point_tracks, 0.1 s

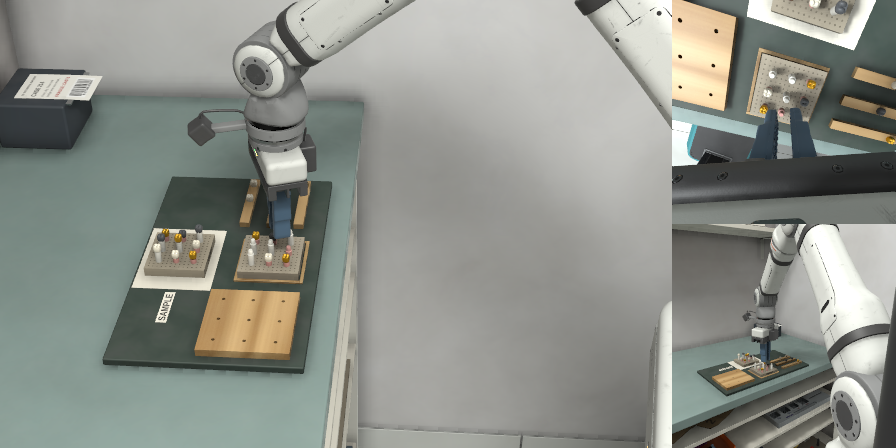R -70 -1 1277, 0 81 59, -28 -56 78, 12. Base. Camera 815, -2 -81 -58
0: (275.0, 138.8, 1.206)
1: (281.7, 229.6, 1.264)
2: (275.6, 215.0, 1.289)
base: (0.000, 0.000, 0.000)

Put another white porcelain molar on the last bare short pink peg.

0: (261.5, 115.4, 1.244)
1: (269.2, 204.8, 1.301)
2: (263.3, 191.2, 1.326)
